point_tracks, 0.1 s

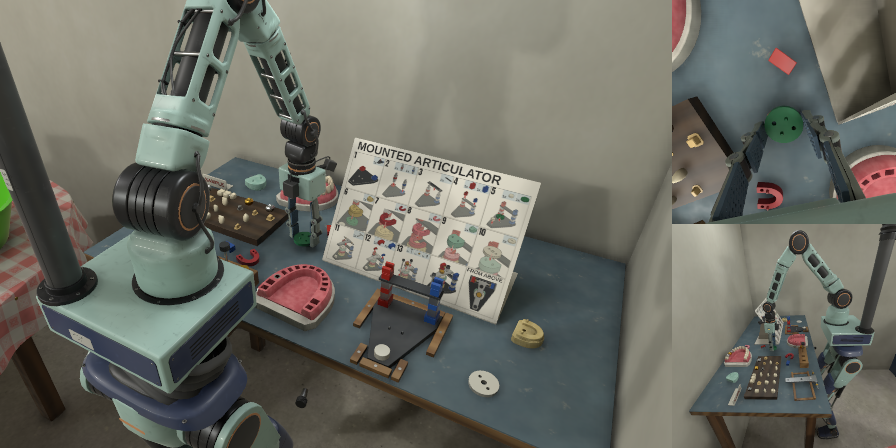R -79 23 1237, -1 83 56, 80 34 -50, 53. Base. Camera 1586, 1 -83 -56
0: (301.8, 190.7, 1.170)
1: (292.3, 227.2, 1.255)
2: (314.6, 237.5, 1.219)
base: (0.000, 0.000, 0.000)

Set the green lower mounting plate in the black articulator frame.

0: (301.8, 185.1, 1.134)
1: (292.2, 223.7, 1.218)
2: (314.6, 233.3, 1.185)
